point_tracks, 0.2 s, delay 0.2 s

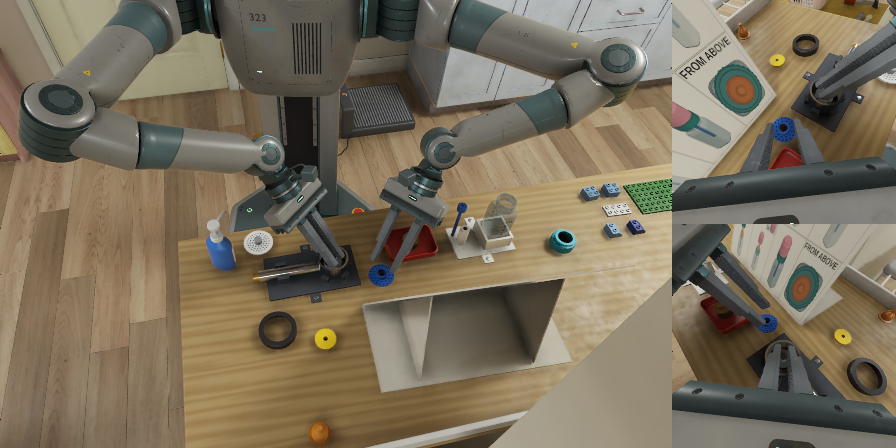R -4 68 1050, 53 76 38, -57 65 -51, 13. L 104 76 1058, -38 86 34, -80 -49 35, 38. Camera 933, 2 -60 -80
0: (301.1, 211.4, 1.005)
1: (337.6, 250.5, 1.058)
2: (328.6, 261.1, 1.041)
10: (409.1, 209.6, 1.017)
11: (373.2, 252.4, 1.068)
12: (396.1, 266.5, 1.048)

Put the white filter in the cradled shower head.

0: (302.5, 212.0, 1.003)
1: (336.5, 253.1, 1.055)
2: (331.0, 259.6, 1.045)
10: (409.7, 210.4, 1.017)
11: (373.7, 253.1, 1.068)
12: (396.6, 267.2, 1.048)
